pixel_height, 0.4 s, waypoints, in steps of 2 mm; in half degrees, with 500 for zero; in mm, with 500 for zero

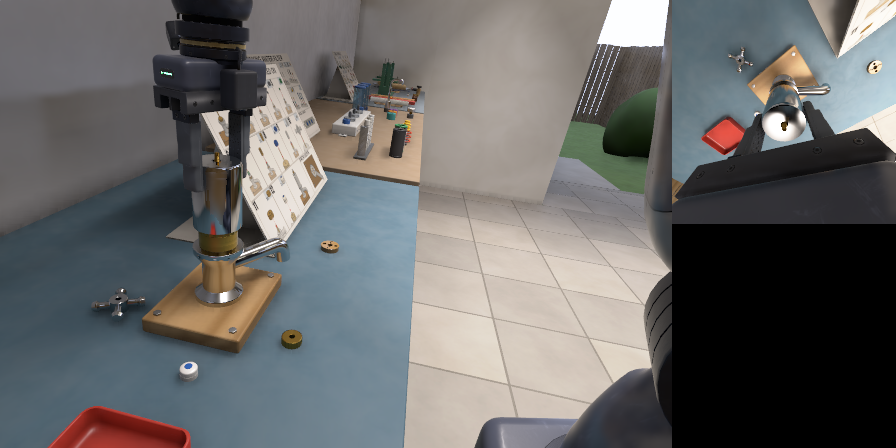R -119 151 437, 1 100 0, 52 0 85, 55. Camera 1194, 4 42 91, 99 -11 0

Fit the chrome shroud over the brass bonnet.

R216191510500500500490
